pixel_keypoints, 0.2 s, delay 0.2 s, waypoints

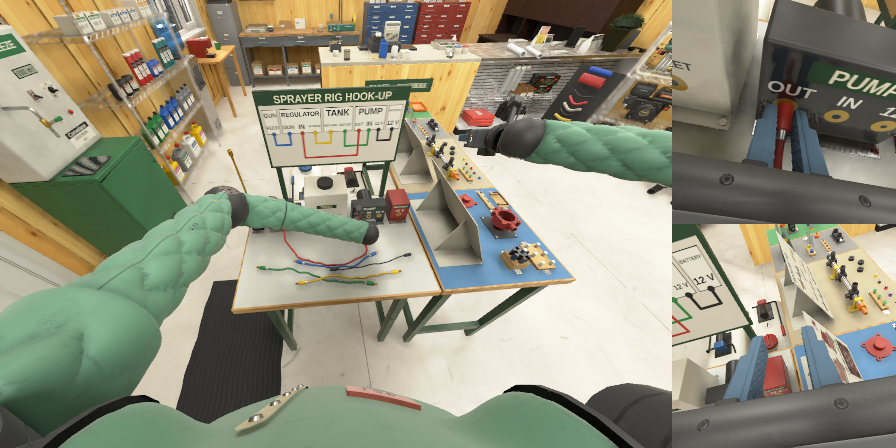R 412 -267 693, -2 -38 93, 100 -2 2, 34. L 107 -21 1060, -7 -28 96, 100 -7 5, 15. Base. Head -1 48. Camera 835, 0 -66 -75

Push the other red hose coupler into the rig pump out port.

R658371499 L526503499527491500516493499 B500500500
